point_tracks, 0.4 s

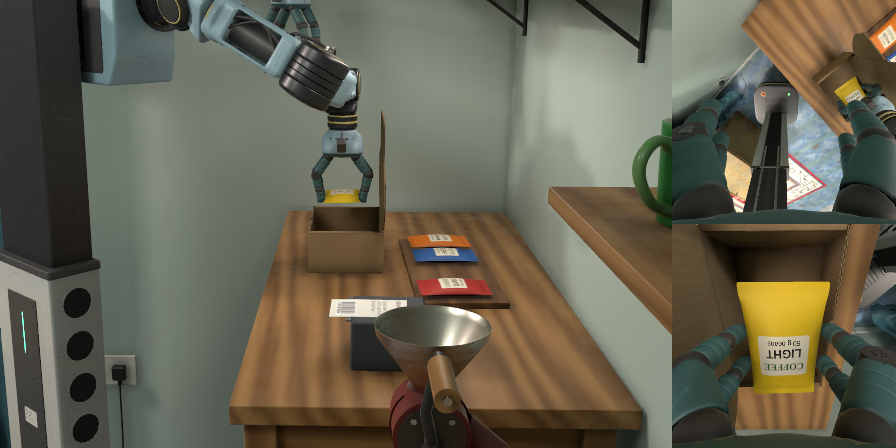R 13 -62 1820, 0 97 25, -100 -1 2, 68, tips 19 -42 131, 19 42 132, -19 42 132, -19 -42 132. L -99 -392 1960, -1 97 25, 73 17 -66, 112, tips 19 66 131, 19 -66 131, -19 -66 131, -19 66 131. Base. Camera 524, 0 -97 -25
0: (341.3, 134.1, 1.790)
1: (362.8, 192.8, 1.819)
2: (319.5, 192.5, 1.820)
3: (0.019, -0.042, 0.131)
4: (0.019, 0.042, 0.132)
5: (-0.019, 0.042, 0.132)
6: (-0.019, -0.042, 0.132)
10: (289.6, -12.5, 1.930)
11: (311.2, 45.3, 1.916)
12: (269.6, 42.9, 2.003)
13: (0.019, 0.066, 0.131)
14: (0.019, -0.066, 0.131)
15: (-0.019, -0.066, 0.131)
16: (-0.019, 0.066, 0.131)
base: (0.000, 0.000, 0.000)

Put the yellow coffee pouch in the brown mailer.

0: (345.7, 170.2, 1.807)
1: (363.3, 227.8, 1.836)
2: (327.7, 227.6, 1.837)
3: (0.019, -0.038, 0.131)
4: (0.019, 0.034, 0.132)
5: (-0.019, 0.034, 0.132)
6: (-0.019, -0.033, 0.131)
10: (289.5, -12.5, 1.930)
11: (311.2, 45.3, 1.916)
12: (269.6, 42.9, 2.004)
